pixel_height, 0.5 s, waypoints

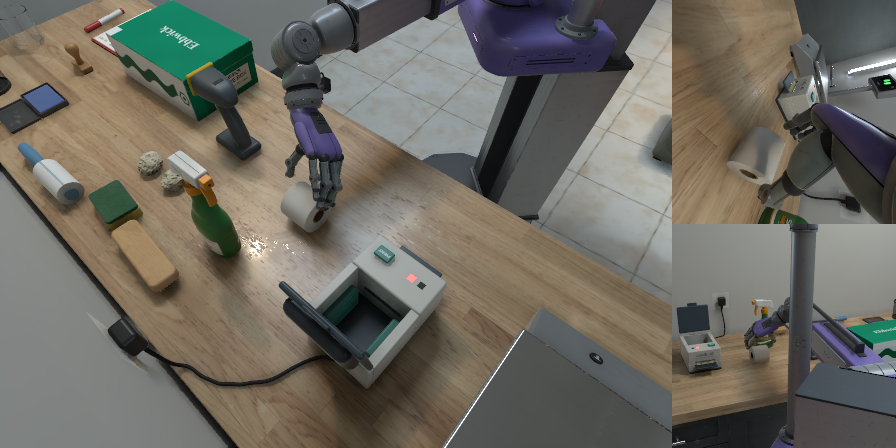R -63 555 469, -37 86 -36, 71 1 -70, 88, tips 15 -4 122, 21 98 121, 3 99 123, -13 99 119, -28 98 100. Camera 643, -2 82 57, 100 3 0

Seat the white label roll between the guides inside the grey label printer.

R309186085500494498499t500501500i500500500m500500500r500500500l500500500
